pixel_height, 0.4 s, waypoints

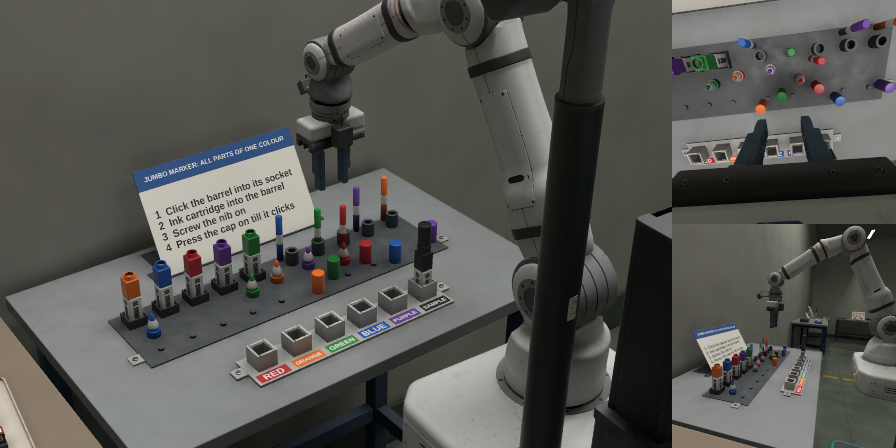R -14 840 1634, 1 100 0, 82 -1 57, 37. Base. Camera 1036, 0 49 87, 100 1 0

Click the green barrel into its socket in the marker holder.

R250210139500497501500
